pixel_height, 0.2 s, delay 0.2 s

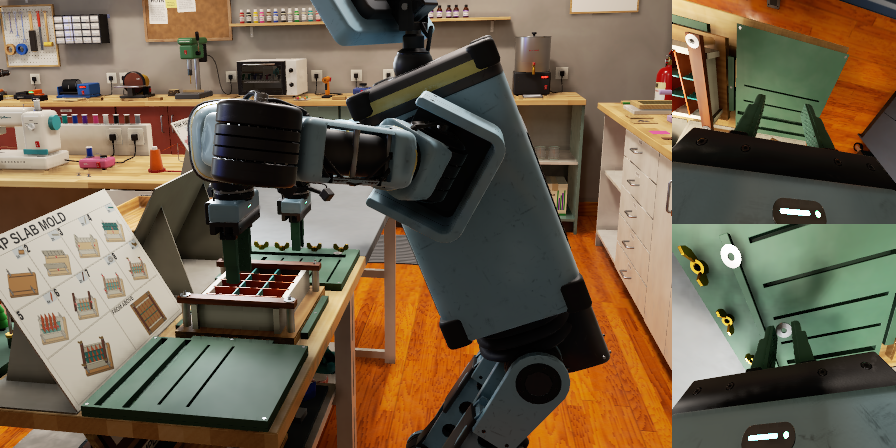R -106 513 1709, 0 100 1, -20 1 -98, 21. L -165 372 1102, 1 100 0, -19 0 -98, 50. Base. Camera 555, -1 26 97, 100 2 0

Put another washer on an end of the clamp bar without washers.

R273241066499499500479 L238269183
